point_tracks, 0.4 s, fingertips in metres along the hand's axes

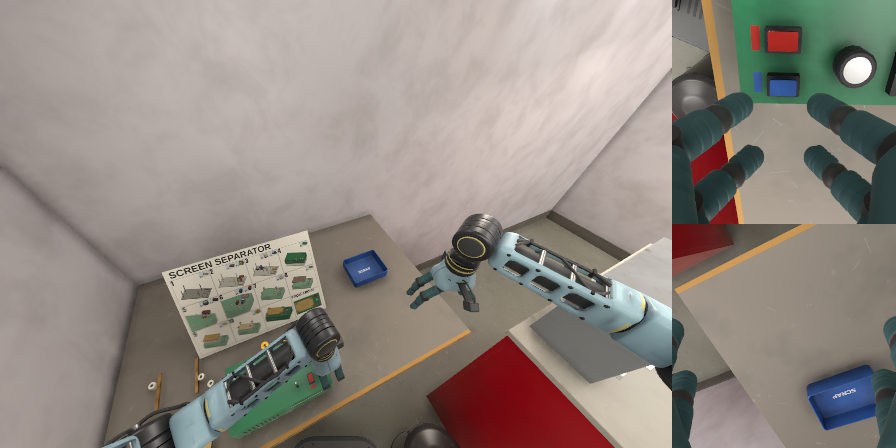R 257 185 560, 0 73 68, -100 0 0, 112, tips 19 -66 131, 19 66 131, -19 66 131, -19 -66 131. L -24 365 583, 5 72 70, -41 -62 67, 31, tips 19 21 131, 19 -26 132, -19 -21 131, -19 21 131. Base. Head 0 43. Camera 785, 0 -73 -68
0: (455.7, 268.5, 0.478)
1: (464.3, 296.8, 0.560)
2: (411.7, 296.9, 0.560)
3 thumb: (0.019, -0.066, 0.131)
4 index: (0.019, 0.066, 0.131)
5 middle: (-0.019, 0.066, 0.131)
6 ring: (-0.019, -0.066, 0.131)
10: (321.6, 348.2, 0.499)
11: (322.3, 353.5, 0.600)
12: (329.7, 373.7, 0.566)
13 thumb: (0.019, 0.021, 0.131)
14 index: (0.019, -0.026, 0.132)
15 middle: (-0.019, -0.021, 0.131)
16 ring: (-0.019, 0.021, 0.131)
base: (0.000, 0.000, 0.000)
head: (0.000, 0.751)

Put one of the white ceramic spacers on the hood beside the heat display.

0: (455.3, 268.4, 0.479)
1: (464.1, 296.6, 0.561)
2: (411.5, 296.8, 0.561)
10: (320.7, 343.9, 0.488)
11: (321.8, 351.1, 0.587)
12: (328.6, 369.5, 0.556)
14 index: (0.019, -0.021, 0.131)
